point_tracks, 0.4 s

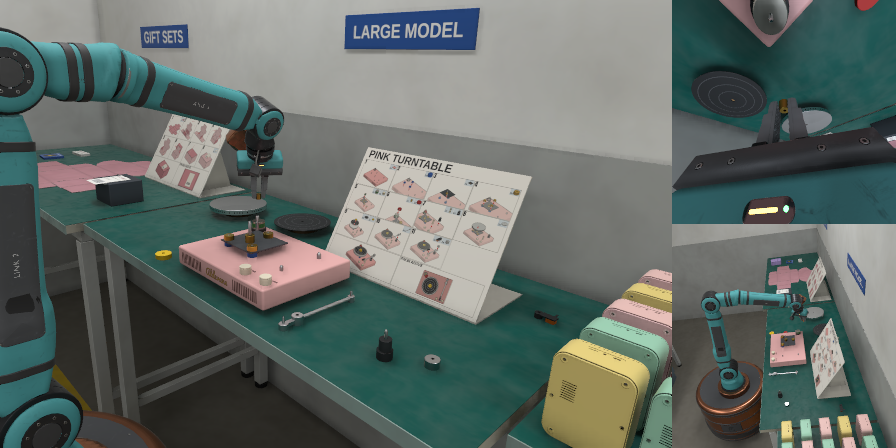R -204 -82 1325, -13 74 66, -97 5 -25, 13. Base. Camera 460, 3 -95 -30
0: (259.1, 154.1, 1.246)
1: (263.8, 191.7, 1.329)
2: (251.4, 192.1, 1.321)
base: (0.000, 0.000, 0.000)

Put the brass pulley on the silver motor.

0: (259.5, 158.0, 1.167)
1: (262.0, 198.2, 1.247)
2: (253.8, 198.4, 1.242)
